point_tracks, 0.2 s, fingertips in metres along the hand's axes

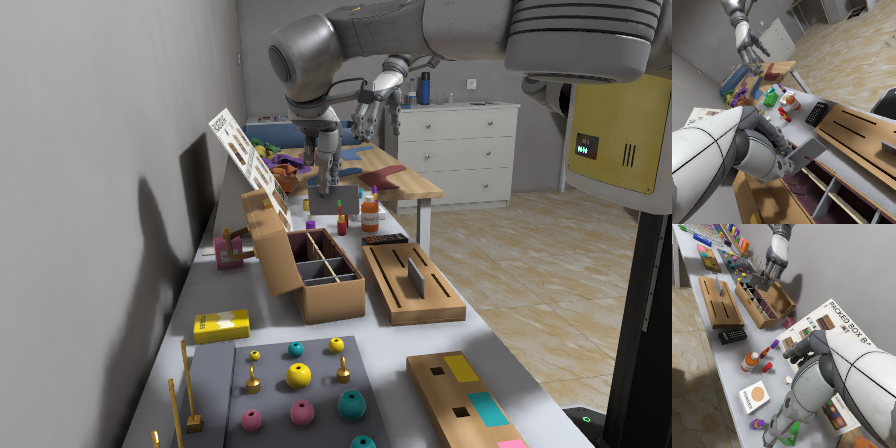R 112 -217 1139, 3 95 31, -73 23 -65, 104, tips 9 -10 133, 25 112 135, 7 113 135, -11 113 131. L -19 -61 778, -5 94 34, -17 32 -93, 0, tips 17 -43 134, 26 -58 136, 7 -58 135, -11 -47 60. Base. Camera 354, -3 -95 -31
0: (381.6, 80.7, 1.102)
1: (398.0, 130.1, 1.179)
2: (363.8, 135.7, 1.100)
3 thumb: (0.009, -0.010, 0.133)
4 index: (0.025, 0.112, 0.135)
5 middle: (0.007, 0.113, 0.135)
6 ring: (-0.011, 0.113, 0.131)
10: (326.8, 111.4, 0.738)
11: (322.3, 187.6, 0.769)
12: (324.6, 184.5, 0.788)
13 thumb: (0.017, -0.043, 0.134)
14 index: (0.026, -0.058, 0.136)
15 middle: (0.007, -0.058, 0.135)
16 ring: (-0.011, -0.047, 0.060)
base: (0.000, 0.000, 0.000)

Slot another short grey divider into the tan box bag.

0: (381.6, 80.7, 1.103)
1: (398.0, 130.1, 1.180)
2: (363.8, 135.8, 1.100)
10: (312.8, 119.8, 0.752)
11: (308.6, 194.4, 0.781)
12: (308.7, 191.2, 0.800)
13 thumb: (0.017, -0.057, 0.129)
14 index: (0.023, -0.051, 0.133)
15 middle: (0.006, -0.052, 0.132)
